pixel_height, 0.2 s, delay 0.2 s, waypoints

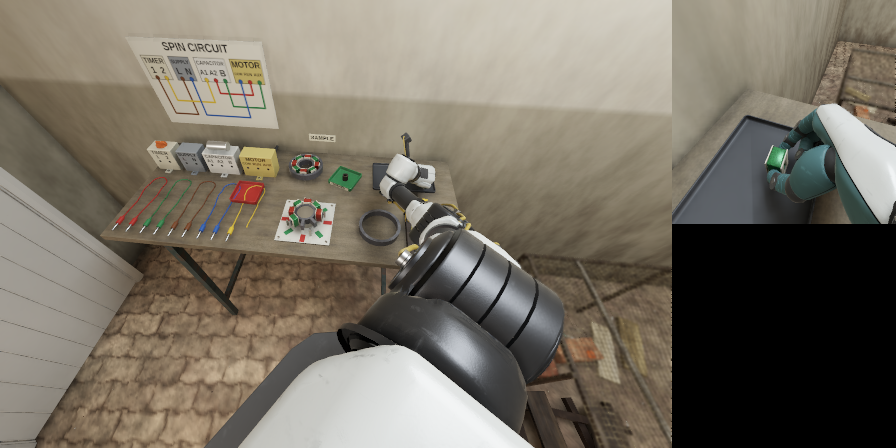R 305 649 728, 1 80 60, 100 0 -2, 12, tips 15 27 124, 15 66 126, 6 43 74, -10 40 66, -21 39 59. Base. Head -49 52. Camera 685, 0 79 61, 100 0 0

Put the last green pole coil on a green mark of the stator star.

R416176036499500500488t501513497i502490496m500500498r500500498l501500497 B500499500
